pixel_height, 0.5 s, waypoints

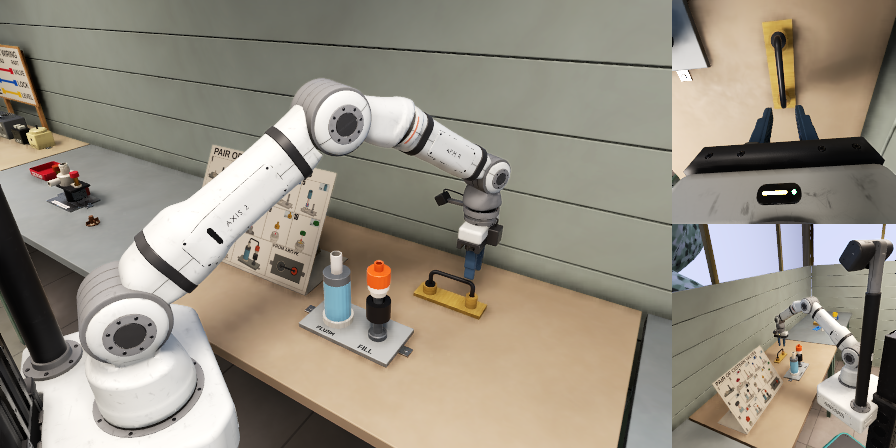R 280 570 825, 0 100 0, 57 0 82, 32. Base. Camera 679, -1 48 88, 100 3 0

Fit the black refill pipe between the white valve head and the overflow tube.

R470286061500501500500 B500500500
